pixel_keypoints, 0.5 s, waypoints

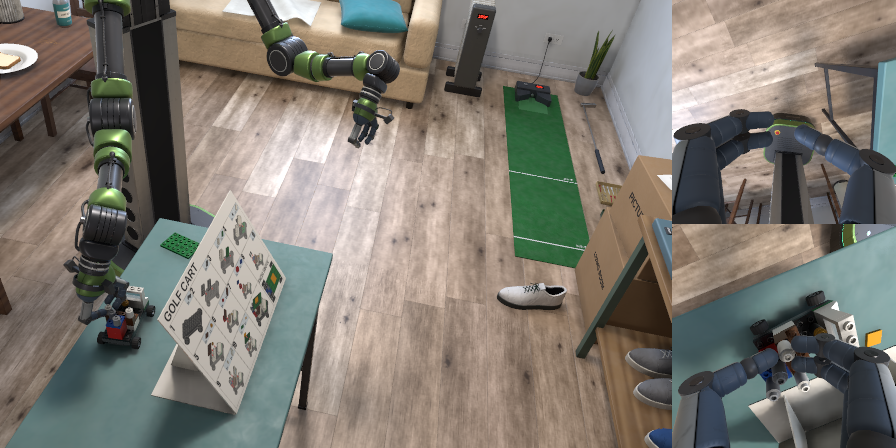R -515 196 1329, -5 66 75, 45 -66 60, 12, tips 0 -14 128, 12 15 131, -12 14 130. L 73 -234 1741, -10 76 64, -52 51 -68, 20, tips 0 19 129, 12 -18 131, -12 -18 131. Base. Camera 1142, 10 -76 -64

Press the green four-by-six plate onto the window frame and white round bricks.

R277522530283582524293563528t500498501i500500500m500501500 L529328500519386498528376502t500500500i500500500m500500500 B500500500
